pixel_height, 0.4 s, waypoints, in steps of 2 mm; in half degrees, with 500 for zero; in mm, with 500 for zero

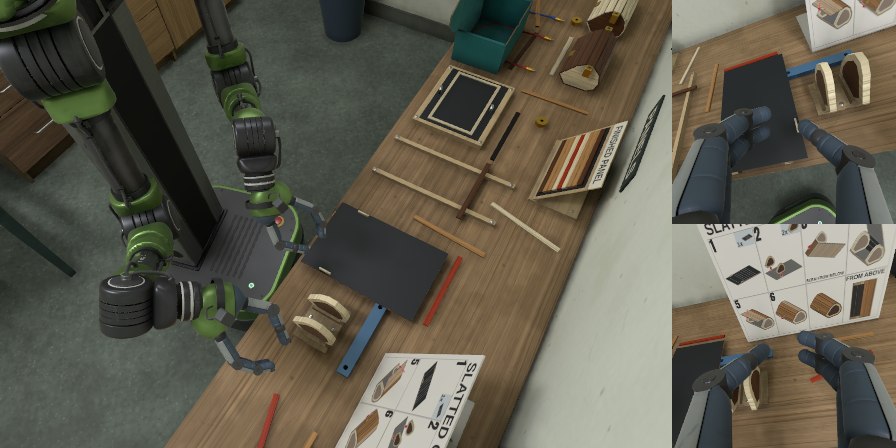R -138 764 217, 69 60 -40, -56 9 -83, 30, tips 0 -24 146, 12 23 147, -12 23 147. L -91 852 469, 64 67 -38, -68 28 -67, 30, tips 0 24 146, 12 -23 147, -12 -23 147. Camera 1776, -4 86 51, 100 5 0

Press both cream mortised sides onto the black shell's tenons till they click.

R273365475492505506501t500500500i500500500m500500500 L304282455476473522501t500500500i500500500m500500500
